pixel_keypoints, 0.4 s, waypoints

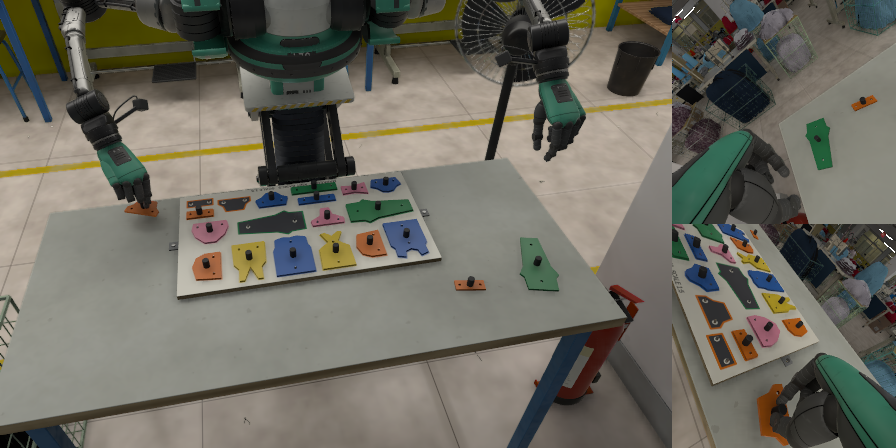R -426 -52 1151, 0 74 67, 68 49 -54, 1, tips 15 34 124, 16 58 126, 7 44 66, -10 40 59, -21 40 53. L 424 -151 1066, 0 74 68, -27 -65 71, 12, tips 15 -27 125, 15 -66 126, 7 -43 74, -10 -40 66, -21 -39 59. Base. Camera 783, 0 -74 -68

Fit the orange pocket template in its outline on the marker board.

R302384489313450487319453494t501510497i501490497m500501496r499502498l500501498 L722310500699381502710396498t500500500i500500500m500500500r500500500l500500500 B500500500
